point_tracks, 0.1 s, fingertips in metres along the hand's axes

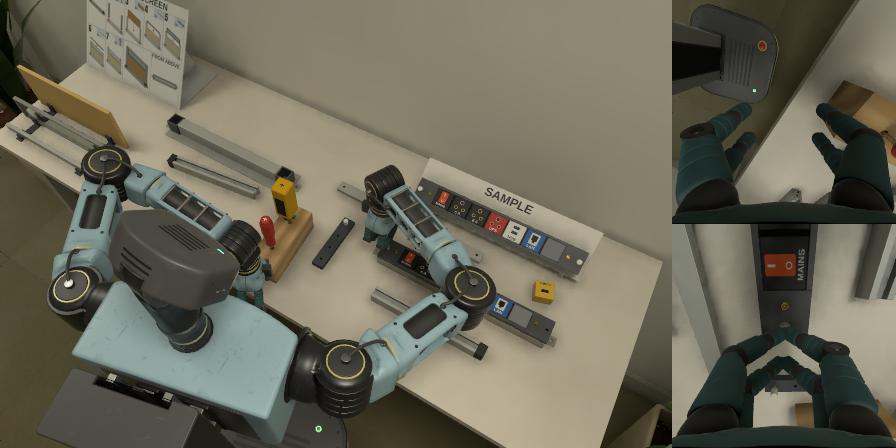R 111 37 1300, 4 55 84, -53 72 -45, 0, tips 19 -5 130, 19 7 132, -19 3 130, -19 -6 130. L -182 157 1208, 3 55 84, 3 -84 55, 66, tips 19 41 131, 19 -41 131, -19 -41 131, -19 41 131. Base. Camera 1902, -3 -54 -84
0: (381.8, 210.2, 1.200)
1: (381.9, 234.8, 1.305)
2: (377.9, 240.7, 1.296)
3 thumb: (0.019, -0.005, 0.130)
4 index: (0.019, 0.007, 0.132)
5 middle: (-0.019, 0.003, 0.130)
6 ring: (-0.019, -0.006, 0.130)
10: (246.9, 266.4, 1.107)
11: (258.1, 274.6, 1.231)
12: (253.7, 308.7, 1.184)
13 thumb: (0.019, 0.041, 0.131)
14 index: (0.019, -0.041, 0.131)
15 middle: (-0.019, -0.041, 0.131)
16 ring: (-0.019, 0.041, 0.131)
base: (0.000, 0.000, 0.000)

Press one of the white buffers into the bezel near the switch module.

0: (382.1, 208.9, 1.193)
1: (382.1, 233.4, 1.299)
2: (378.1, 239.4, 1.290)
3 thumb: (0.019, 0.024, 0.111)
4 index: (0.019, -0.035, 0.096)
5 middle: (-0.019, -0.034, 0.097)
6 ring: (-0.019, 0.032, 0.098)
10: (246.4, 266.9, 1.106)
11: (257.8, 275.0, 1.230)
12: (253.4, 309.1, 1.183)
